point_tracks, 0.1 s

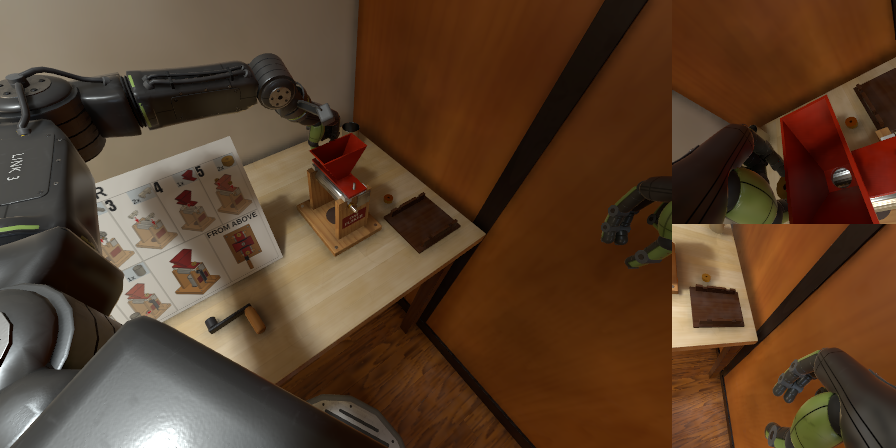R 390 31 393, -2 74 67, 18 -65 73, 28, tips 15 25 124, 24 68 125, 7 69 125, -10 40 66, -21 39 59. L -26 -167 674, 0 61 79, -65 60 -47, 11, tips 15 -29 124, 15 -65 125, 7 -45 65, -10 -42 57, -22 -41 52. Base. Head 25 52. Camera 1420, 0 -62 -79
0: (702.4, 168.4, 0.313)
1: (635.6, 259.3, 0.376)
2: (615.9, 233.8, 0.411)
3: (0.015, 0.025, 0.124)
4: (0.024, 0.068, 0.125)
5: (0.007, 0.069, 0.125)
6: (-0.010, 0.040, 0.066)
7: (-0.021, 0.039, 0.059)
10: (322.0, 101.6, 0.579)
11: (319.1, 153.8, 0.667)
12: (328.0, 147.4, 0.681)
13: (0.015, -0.029, 0.124)
14: (0.015, -0.065, 0.125)
15: (0.007, -0.045, 0.065)
16: (-0.010, -0.042, 0.057)
17: (-0.022, -0.041, 0.052)
base: (0.000, 0.000, 0.000)
head: (0.436, 0.906)

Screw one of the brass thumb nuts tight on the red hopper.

0: (702.1, 168.3, 0.313)
1: (635.5, 259.3, 0.375)
2: (615.7, 233.6, 0.411)
6: (-0.010, 0.040, 0.065)
10: (320.8, 101.2, 0.581)
11: (319.1, 153.4, 0.668)
12: (327.8, 147.4, 0.681)
13: (0.015, -0.028, 0.124)
14: (0.016, -0.065, 0.125)
17: (-0.021, -0.040, 0.052)
base: (0.000, 0.000, -0.001)
